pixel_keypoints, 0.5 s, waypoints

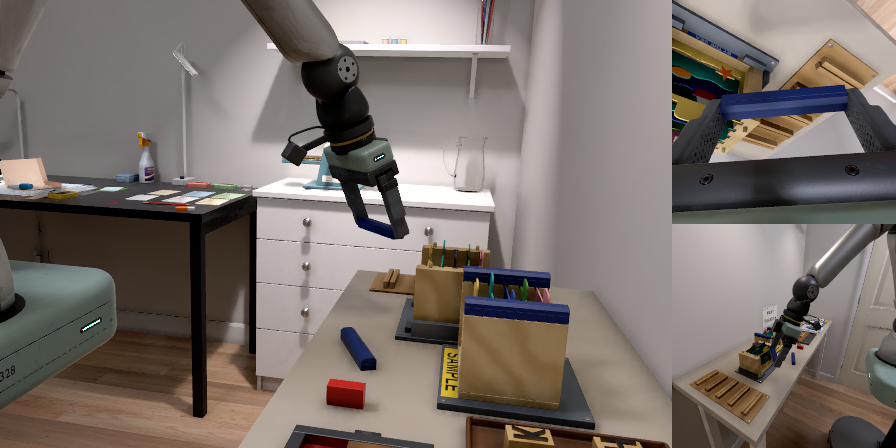R 63 -3 850, 31 88 36, -48 -18 86, 94. Base. Camera 286, 3 -98 -19

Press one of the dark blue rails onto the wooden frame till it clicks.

R584373460627494513558481457 B500500500
